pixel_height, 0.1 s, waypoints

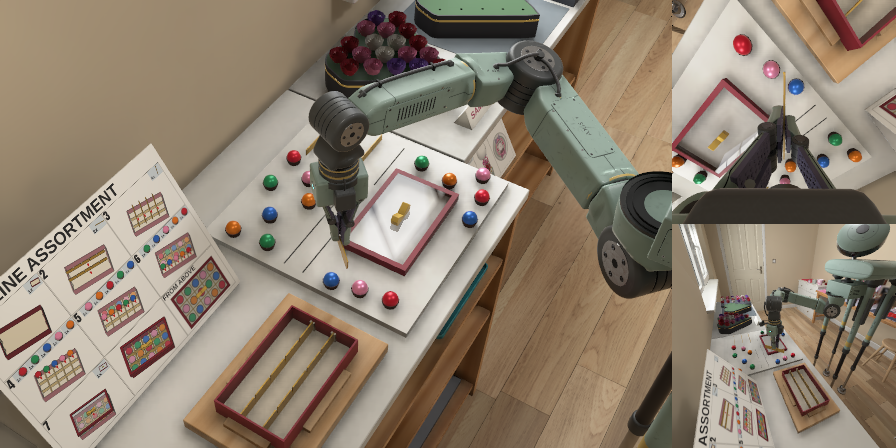R 6 1065 933, 1 100 0, -97 1 -24, 1. Base. Camera 1183, 0 75 66, 100 0 0

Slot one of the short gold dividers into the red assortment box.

R331242117499490500499 B500500500
